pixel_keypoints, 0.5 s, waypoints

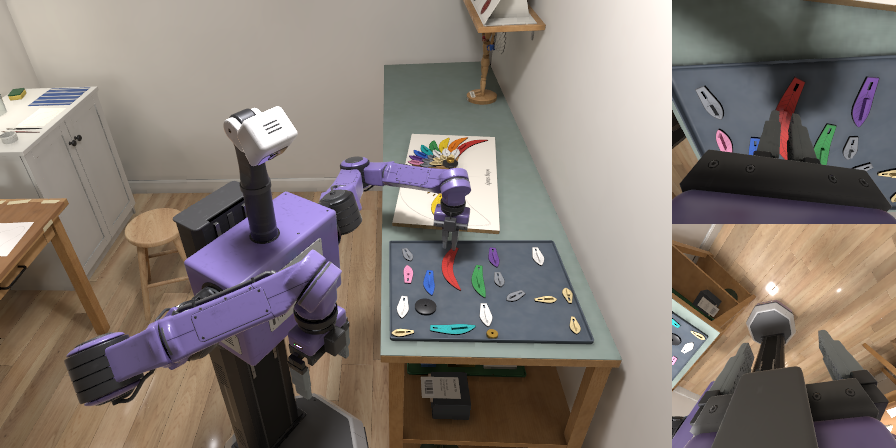R -23 253 912, 7 80 59, -61 50 -61, 94. L 335 57 1544, 7 80 60, 95 13 -28, 16. Base. Camera 1893, -6 -80 -59

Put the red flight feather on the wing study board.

R480643500 L613500511617550509605547510 B500500500
